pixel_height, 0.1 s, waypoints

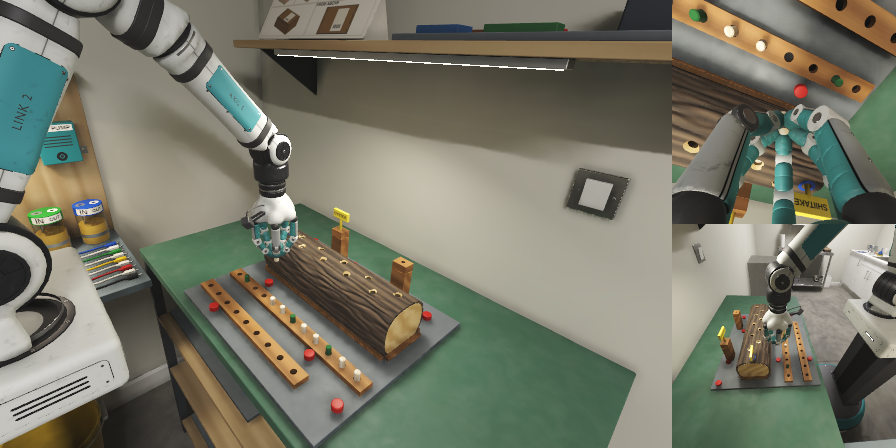R -129 433 742, 1 100 1, -21 -1 98, 7, tips 0 -11 145, 11 -4 146, 7 9 146, -7 9 145, -11 -4 145. Base. Camera 561, 2 43 90, 100 -4 0

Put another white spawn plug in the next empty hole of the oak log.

R308228173505500494493t500509494i488504493m492488491r507489492l513505492 B500501500
